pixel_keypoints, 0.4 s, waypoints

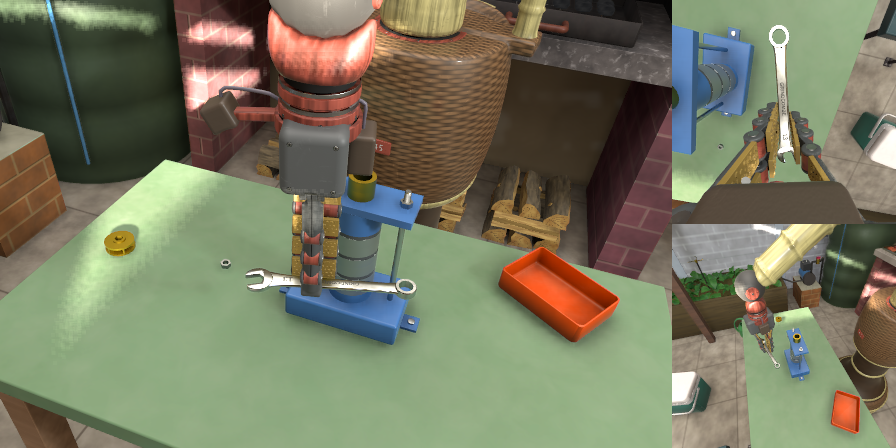R -23 46 545, -5 77 63, -7 63 -77, 13. Camera 547, 6 -78 -62

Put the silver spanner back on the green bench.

R353477629369597599358615622
